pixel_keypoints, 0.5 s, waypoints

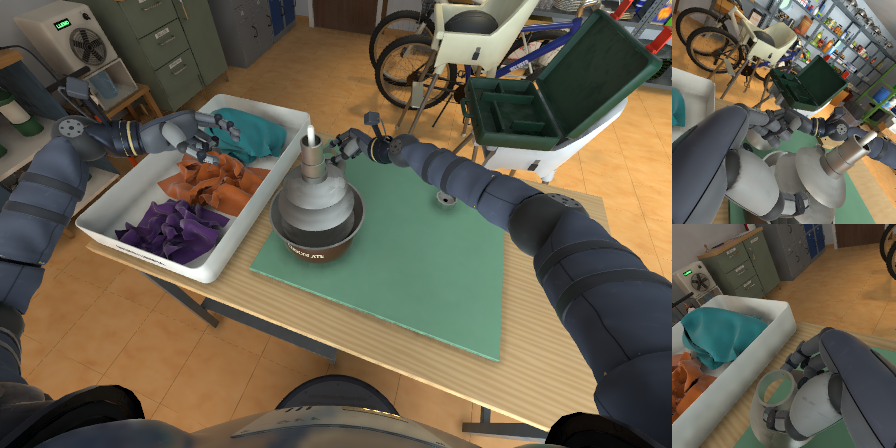R -15 -192 759, -82 32 47, 1 -82 58, 25, tips 15 19 124, 15 74 126, 6 43 67, -9 40 60, -21 40 54. L -215 -149 529, 90 42 9, -31 78 -55, 60, tips 15 -9 124, 24 -84 126, 6 -84 125, -10 -40 66, -22 -39 59. Base. Camera 627, 0 -58 -82

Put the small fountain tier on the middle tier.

R538292350493342360493331352t502523495i503478495m500501496r499502497l500501497 L327339500t500500500i500500500m500500500r500500500l500500500 B500500500
